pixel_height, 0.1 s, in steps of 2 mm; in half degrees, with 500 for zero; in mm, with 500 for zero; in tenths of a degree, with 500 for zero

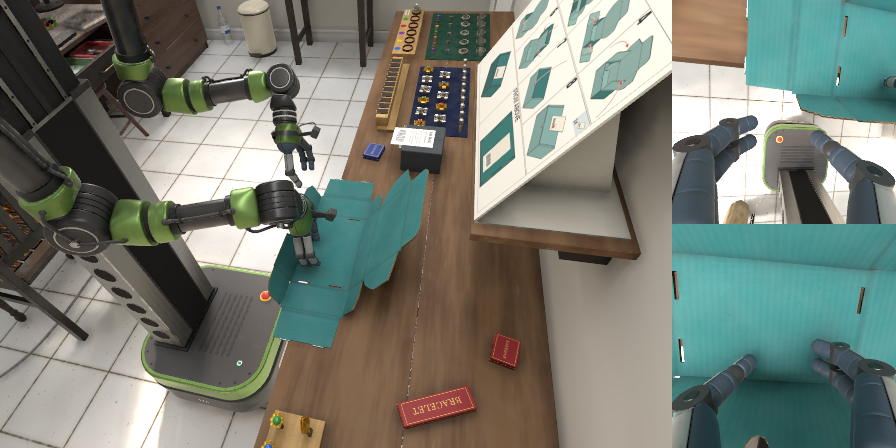R -122 756 581, 14 99 -5, -8 -4 -100, 60, tips 0 -39 145, 12 38 147, -12 38 146. L -155 717 805, 18 97 -15, -25 -11 -96, 58, tips 0 38 146, 12 -36 146, -12 -37 146. Base. Camera 1581, -7 76 65, 100 9 0

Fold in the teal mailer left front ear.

R325257412499500494501t500499500i500501500m500499500 L302173432500500500502t500501500i500499500m500499500 B500500500
